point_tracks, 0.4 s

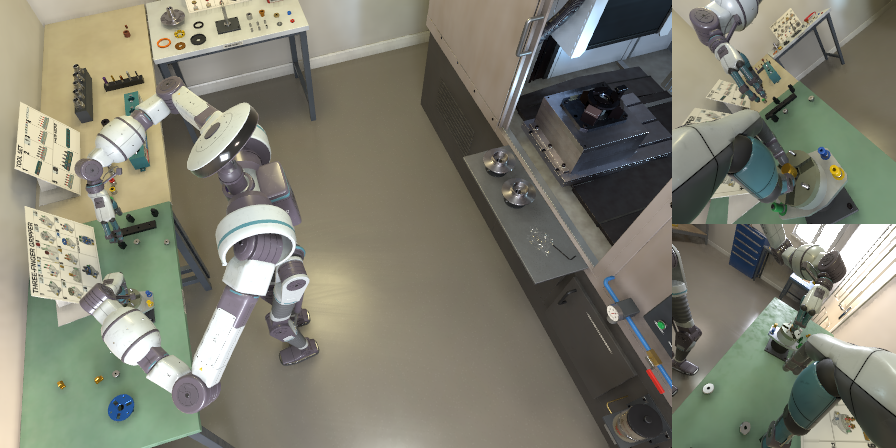R -870 6 1955, 5 54 84, 20 82 -53, 106, tips 21 -7 154, 29 117 157, 6 122 155. L -794 269 1833, -4 55 83, 29 80 -52, 6, tips 22 -39 153, 24 -76 155, 9 -56 79. Base. Camera 1805, -5 -53 -84
0: (104.1, 207.6, 1.854)
1: (118.1, 211.7, 1.989)
2: (117.0, 237.6, 1.922)
3: (0.021, -0.007, 0.154)
4: (0.029, 0.117, 0.157)
5: (0.006, 0.122, 0.155)
10: (112.5, 280.4, 1.733)
11: (123.6, 297.9, 1.826)
12: (123.2, 291.8, 1.840)
13: (0.022, -0.039, 0.153)
14: (0.024, -0.076, 0.155)
15: (0.009, -0.056, 0.079)
base: (0.000, 0.000, 0.000)

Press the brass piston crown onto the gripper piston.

0: (104.1, 207.6, 1.854)
1: (118.1, 211.7, 1.989)
2: (117.0, 237.7, 1.922)
4: (0.030, 0.122, 0.155)
10: (113.5, 281.3, 1.740)
11: (124.5, 298.0, 1.835)
12: (124.1, 293.3, 1.845)
13: (0.023, -0.046, 0.151)
14: (0.025, -0.069, 0.153)
15: (0.009, -0.055, 0.079)
